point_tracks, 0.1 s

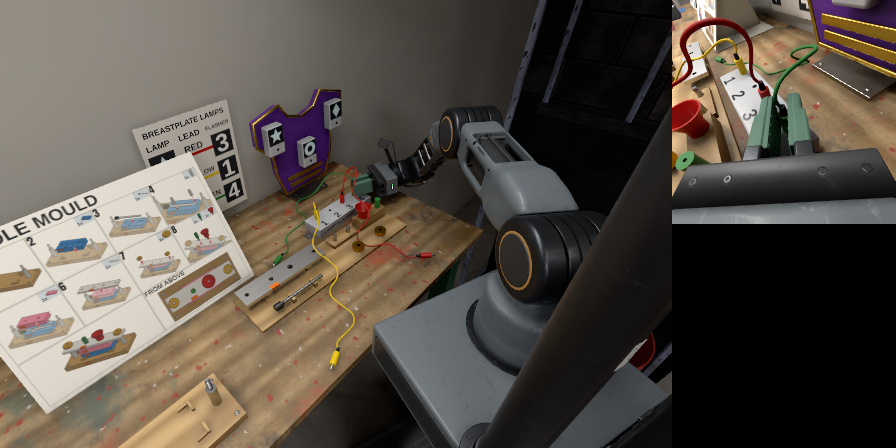R 57 -104 1013, -95 29 -13, -28 -59 75, 11. Base. Camera 618, -2 -77 -63
0: (395.9, 173.6, 1.028)
1: (357.5, 188.3, 1.001)
2: (353.8, 182.5, 1.025)
base: (0.000, 0.000, 0.000)

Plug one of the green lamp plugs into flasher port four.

0: (396.0, 172.6, 1.027)
1: (356.9, 186.3, 1.004)
2: (354.6, 182.6, 1.019)
